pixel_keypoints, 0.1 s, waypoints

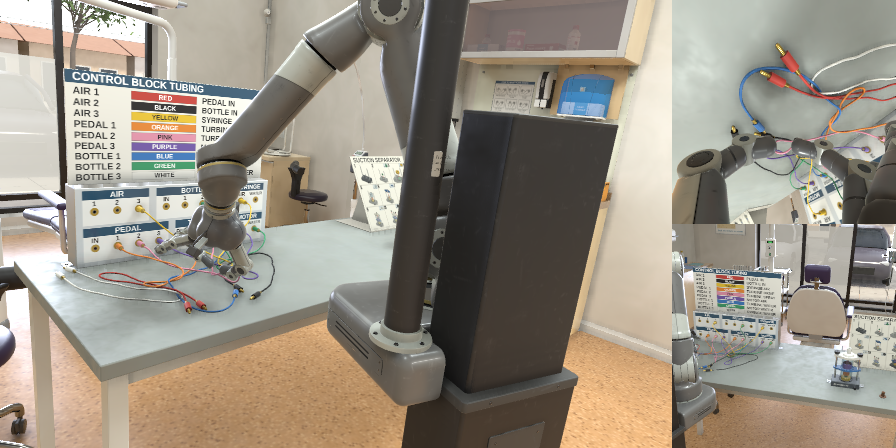R -263 98 1054, -20 72 66, -89 -41 18, 17, tips 0 -21 158, 30 125 156, 0 19 160, -30 121 160. Base. Camera 1283, 10 -97 -24

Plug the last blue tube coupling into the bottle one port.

R391514531405578521389570528t500496500i500500500m500504500r500504496 B499500500
